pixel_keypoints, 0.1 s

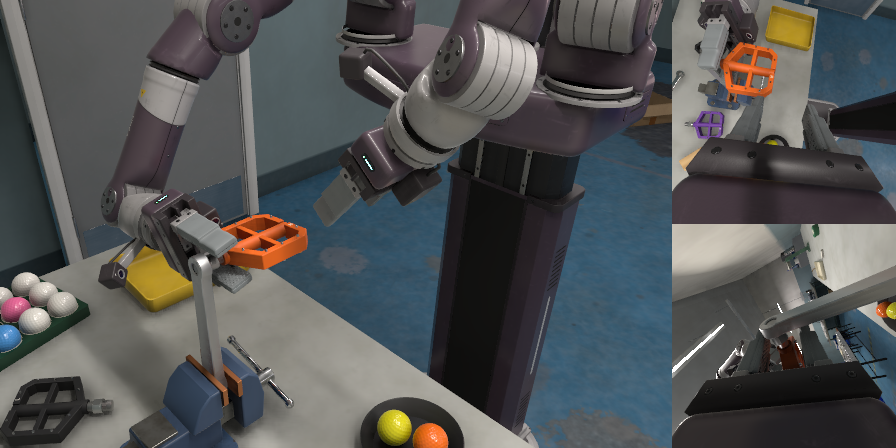R -116 43 636, 69 30 -65, 22 78 59, 42. L 15 -25 636, -45 42 78, 72 -35 60, 55. Base. Camera 614, 1 -86 -51

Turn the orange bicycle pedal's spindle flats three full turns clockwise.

R336494491385530497400589504 L574377500 B500500500
